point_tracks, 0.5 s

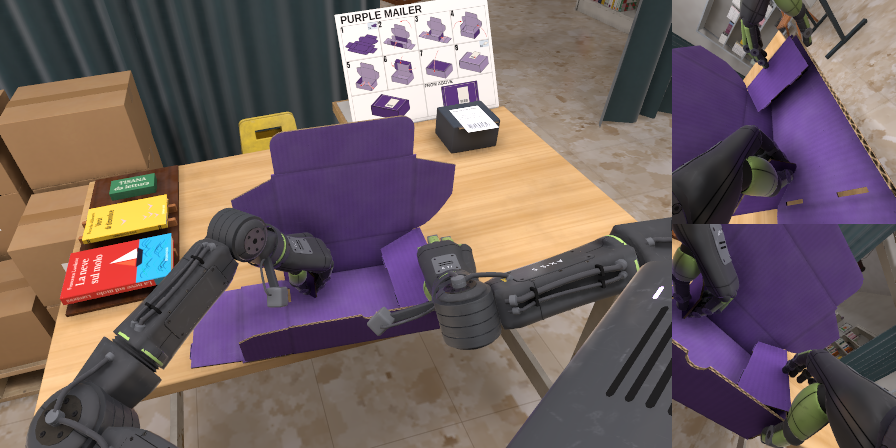R 160 97 779, 21 42 88, -15 -88 46, 81, tips 15 -1 124, 20 94 125, 4 96 125, -12 92 122, -27 92 108. L -46 113 857, -5 61 79, -90 31 -30, 0, tips 14 -42 124, 17 -56 126, 3 -51 124, -12 -49 120, -24 -49 108. Base. Camera 1461, -6 -76 -64
0: (433.1, 256.6, 0.673)
1: (443.0, 314.4, 0.756)
2: (427.8, 255.2, 0.802)
3: (0.015, -0.001, 0.124)
4: (0.020, 0.094, 0.125)
5: (0.004, 0.096, 0.125)
6: (-0.012, 0.092, 0.122)
7: (-0.027, 0.092, 0.108)
10: (309.3, 248.1, 0.763)
11: (303.4, 289.3, 0.854)
12: (313.8, 285.3, 0.860)
13: (0.014, -0.042, 0.124)
14: (0.017, -0.056, 0.126)
15: (0.003, -0.051, 0.124)
16: (-0.012, -0.049, 0.120)
17: (-0.024, -0.049, 0.108)
base: (0.000, 0.000, 0.000)

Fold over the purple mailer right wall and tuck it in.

0: (432.0, 255.2, 0.680)
1: (440.0, 304.0, 0.768)
2: (429.4, 264.0, 0.801)
3: (0.016, 0.024, 0.124)
4: (0.021, 0.079, 0.125)
5: (0.004, 0.088, 0.125)
6: (-0.012, 0.087, 0.122)
7: (-0.027, 0.089, 0.109)
10: (310.3, 250.6, 0.771)
11: (304.1, 292.5, 0.861)
12: (314.6, 288.7, 0.867)
13: (0.019, -0.072, 0.109)
14: (0.019, -0.039, 0.118)
15: (0.004, -0.044, 0.120)
17: (-0.028, -0.050, 0.109)
